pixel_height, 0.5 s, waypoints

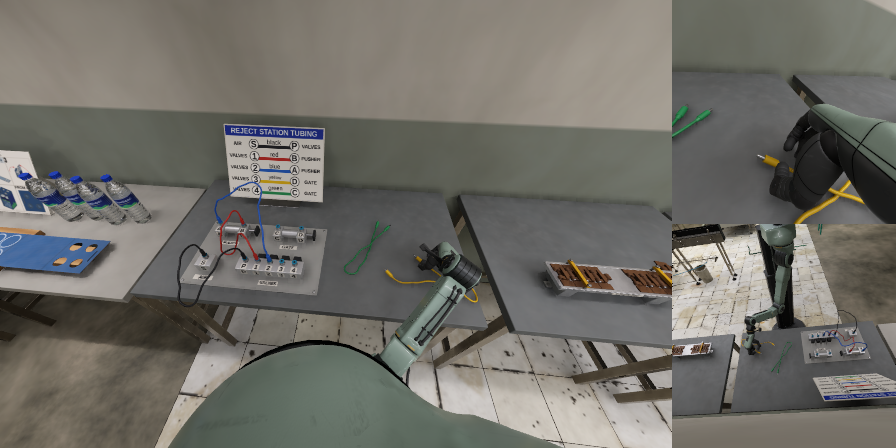R 333 711 460, -28 92 29, 71 0 70, 10, tips 22 35 129, 24 78 130, 8 52 89, -14 48 80. Base. Head -15 48. Camera 737, 0 74 67, 100 0 0

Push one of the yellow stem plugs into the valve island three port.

R418260000500487501501t500500500i500500500m500500500r500500500 B500500500
